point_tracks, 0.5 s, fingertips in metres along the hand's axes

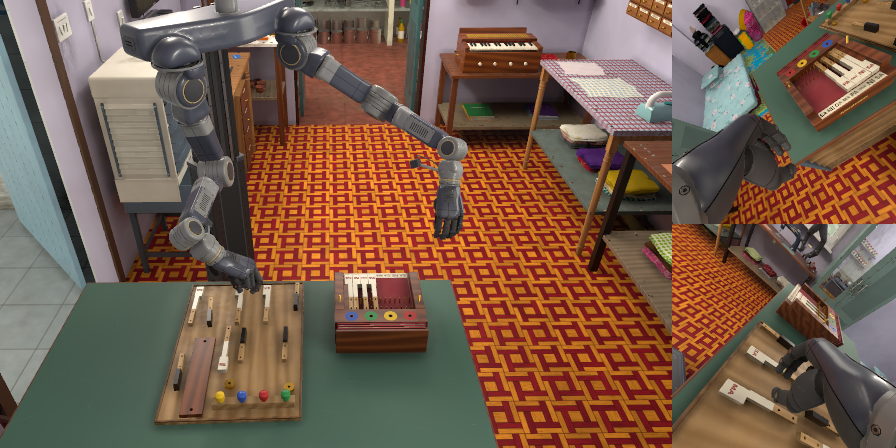R -249 178 1501, 8 82 56, 100 -9 -1, 20, tips 15 30 125, 24 65 125, 6 64 125, -10 41 66, -22 39 60. L 294 18 1566, -7 75 66, 3 -66 75, 20, tips 15 -29 124, 21 -64 125, 4 -64 126, -12 -65 122, -28 -67 109. Base. Camera 1890, 0 -83 -56
0: (237.3, 252.7, 1.433)
1: (237.9, 287.7, 1.501)
2: (252.3, 286.4, 1.501)
3 thumb: (0.015, 0.030, 0.125)
4 index: (0.024, 0.065, 0.125)
5 middle: (0.006, 0.064, 0.125)
6 ring: (-0.010, 0.041, 0.066)
7 little: (-0.022, 0.039, 0.060)
10: (444.9, 197.0, 1.487)
11: (435.8, 224.8, 1.581)
12: (437.3, 234.1, 1.551)
13 thumb: (0.015, -0.029, 0.124)
14 index: (0.021, -0.064, 0.125)
15 middle: (0.004, -0.064, 0.126)
16 ring: (-0.012, -0.065, 0.122)
17 little: (-0.028, -0.067, 0.109)
base: (0.000, 0.000, 0.000)

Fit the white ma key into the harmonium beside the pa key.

0: (236.3, 253.5, 1.435)
1: (236.5, 288.3, 1.502)
2: (251.0, 287.2, 1.502)
5 middle: (0.006, 0.065, 0.125)
6 ring: (-0.010, 0.041, 0.065)
7 little: (-0.021, 0.039, 0.060)
10: (444.9, 197.0, 1.487)
11: (435.8, 224.8, 1.581)
12: (437.3, 234.0, 1.551)
13 thumb: (0.015, -0.030, 0.125)
15 middle: (0.004, -0.065, 0.125)
